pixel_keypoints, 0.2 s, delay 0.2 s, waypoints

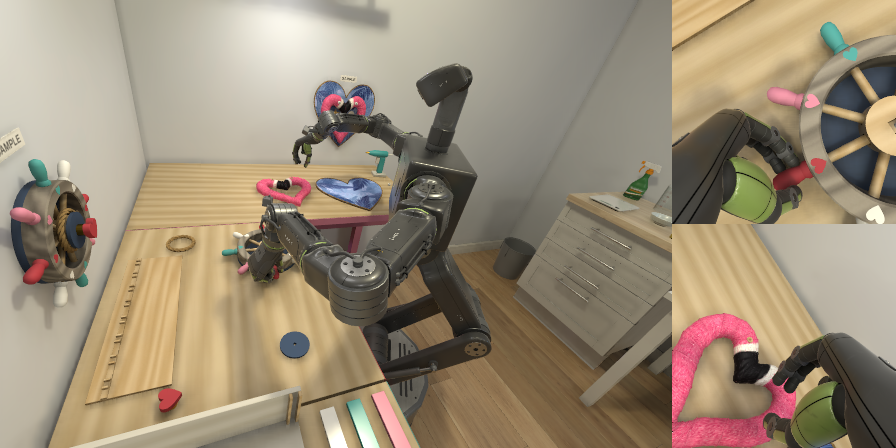R -144 -258 1263, -14 84 52, -76 -43 48, 28, tips 15 26 124, 23 69 125, 7 69 125, -10 41 66, -21 39 60. L -174 135 841, 25 57 79, 88 -47 6, 17, tips 14 -30 124, 25 -61 126, 6 -62 125, -10 -43 56, -22 -42 51. Base. Camera 609, 15 -84 -52

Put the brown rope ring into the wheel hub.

R468365500468409502462406498t499499501i500500500m500501499l499500499 L418539500454558503422584498t501536500i499461500m500463500r500503506l500502505 B500500500
